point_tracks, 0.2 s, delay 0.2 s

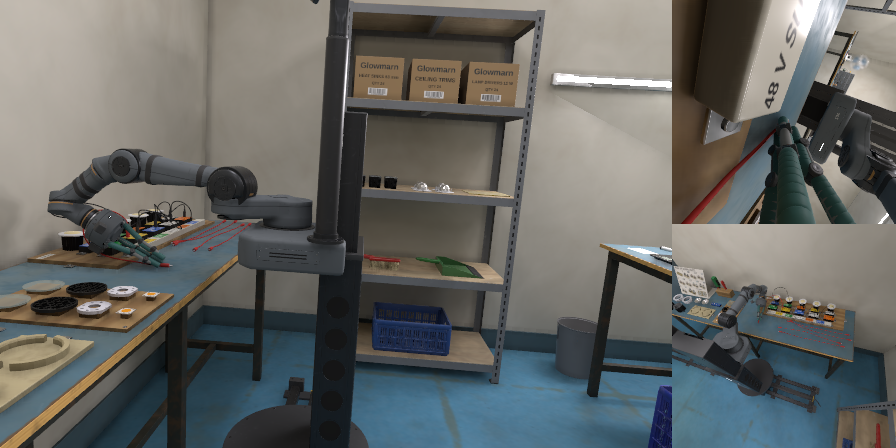R -509 105 1338, 83 54 13, 24 -55 80, 13. Base. Camera 1124, 6 -99 -16
0: (119.9, 236.8, 1.323)
1: (153.9, 263.1, 1.324)
2: (160.2, 256.0, 1.351)
base: (0.000, 0.000, 0.000)

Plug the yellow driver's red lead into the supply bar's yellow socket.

0: (120.0, 237.4, 1.325)
1: (155.2, 262.2, 1.332)
2: (159.0, 257.9, 1.348)
